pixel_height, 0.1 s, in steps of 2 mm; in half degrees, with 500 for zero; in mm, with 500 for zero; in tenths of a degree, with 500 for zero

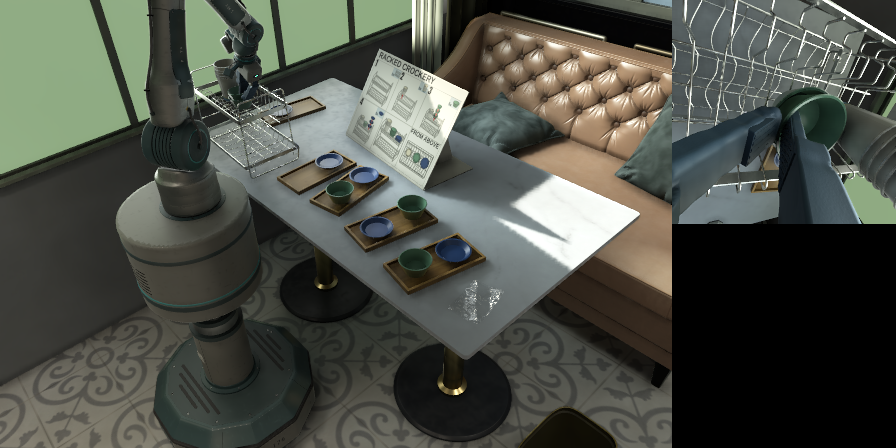R -344 766 1664, -21 93 30, -55 -37 75, 5. Base. Camera 1717, -4 62 79, 100 7 0

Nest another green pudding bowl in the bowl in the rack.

R244095474500500500511 B500500500
